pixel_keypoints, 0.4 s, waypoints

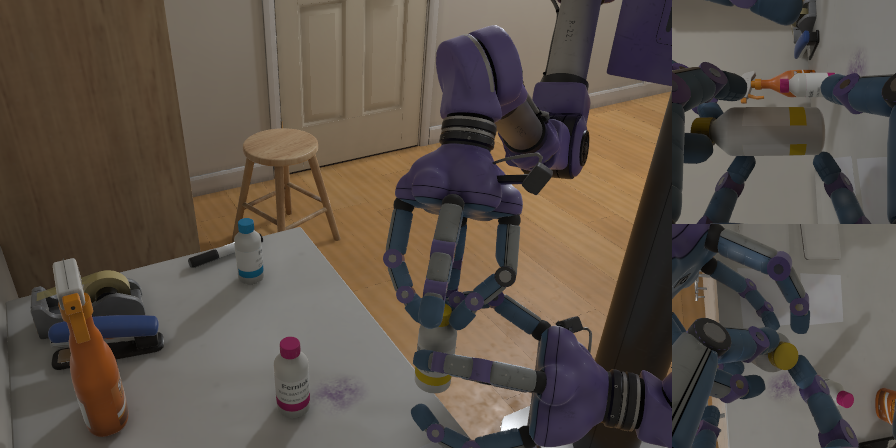R 113 94 686, -17 98 -6, -96 -15 24, 18, tips 0 -20 178, 122 0 174, 0 19 178, -117 0 177. L 113 158 720, -95 -14 28, 24 25 94, 92, tips 0 56 178, 56 0 178, 0 -56 178, -56 0 179. Camera 623, -1 -85 -53

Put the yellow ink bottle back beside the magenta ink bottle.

R600462507594626510573620504t500512494i495500502m500482489r501500501 L707738500602709497593702503t500500500i500500500m500500500r501500500
